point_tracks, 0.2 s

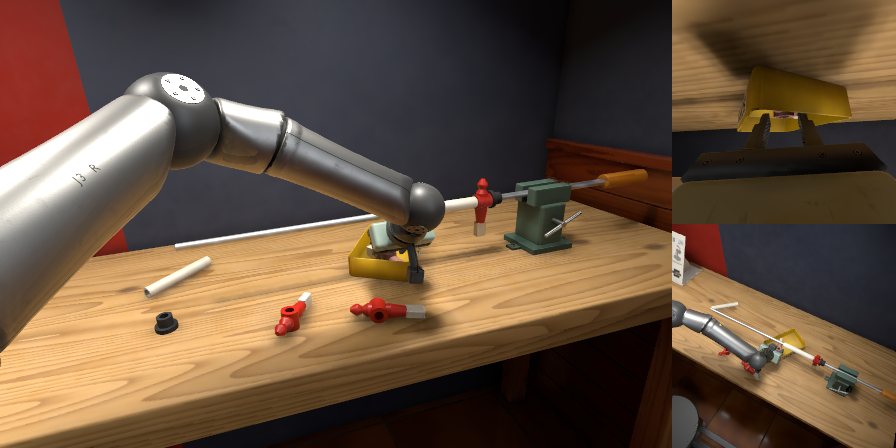R 112 54 804, -7 35 93, -98 15 -13, 39. Base. Camera 383, -7 -94 -35
0: (402.6, 229.7, 0.692)
1: (403.0, 246.7, 0.808)
2: (375.3, 251.3, 0.800)
base: (0.000, 0.000, 0.000)

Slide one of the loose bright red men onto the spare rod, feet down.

0: (402.4, 222.0, 0.678)
1: (404.3, 241.3, 0.793)
2: (376.3, 247.2, 0.785)
